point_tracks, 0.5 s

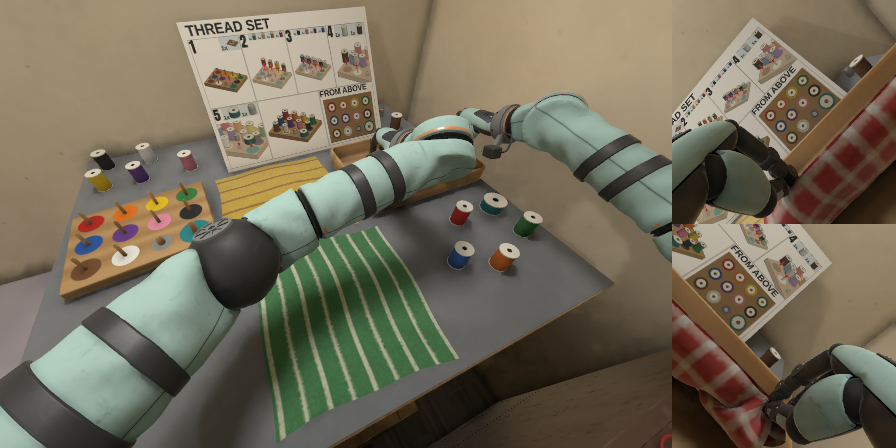R 259 -183 580, -16 33 93, -37 -90 25, 0, tips 16 41 101, 18 51 106, 2 42 104. L 88 -127 531, -15 33 93, 37 89 -26, 0, tips 8 -48 98, 18 -40 104, 9 -54 107. Base. Head 0 28. Camera 381, 0 -66 -75
0: (488.1, 100.8, 0.468)
1: (452.1, 145.3, 0.578)
2: (447.8, 138.1, 0.583)
3: (0.016, 0.041, 0.101)
4: (0.018, 0.051, 0.106)
5: (0.002, 0.042, 0.104)
10: (400.3, 120.5, 0.419)
11: (379.7, 165.4, 0.528)
12: (375.7, 157.4, 0.533)
13: (0.008, -0.048, 0.098)
14: (0.018, -0.040, 0.104)
15: (0.009, -0.054, 0.107)
base: (0.000, 0.000, 0.000)
head: (0.000, 0.489)

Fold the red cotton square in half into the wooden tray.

0: (486.7, 110.4, 0.480)
1: (456.1, 157.7, 0.583)
2: (451.2, 151.2, 0.590)
3: (0.018, 0.068, 0.083)
4: (0.016, 0.022, 0.091)
5: (0.004, 0.032, 0.098)
10: (398.6, 132.5, 0.432)
11: (381.9, 179.6, 0.535)
12: (377.6, 172.2, 0.542)
13: (0.018, -0.068, 0.083)
14: (0.015, -0.017, 0.091)
15: (0.005, -0.035, 0.098)
